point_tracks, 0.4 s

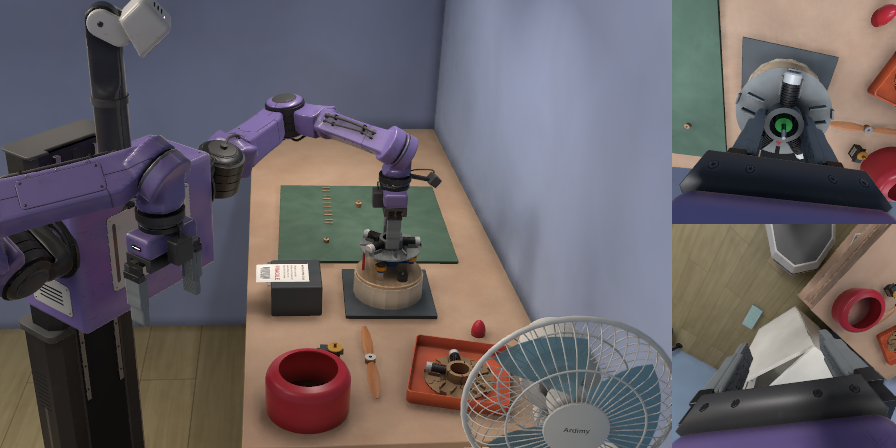R -250 111 1229, -3 89 45, 57 -36 74, 94. L 121 29 1825, -3 89 45, 4 45 -89, 50. Base. Camera 1803, 3 -89 -45
0: (160.4, 226.2, 1.174)
1: (136.9, 315.4, 1.187)
2: (192.9, 282.5, 1.271)
10: (393.4, 186.4, 1.771)
11: (391.7, 243.8, 1.794)
12: (388.7, 228.9, 1.856)
base: (0.000, 0.000, 0.000)

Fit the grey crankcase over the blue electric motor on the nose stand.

0: (160.4, 226.2, 1.174)
1: (137.0, 315.4, 1.187)
2: (192.9, 282.5, 1.271)
10: (393.3, 189.3, 1.774)
11: (391.5, 246.0, 1.800)
12: (388.7, 232.2, 1.857)
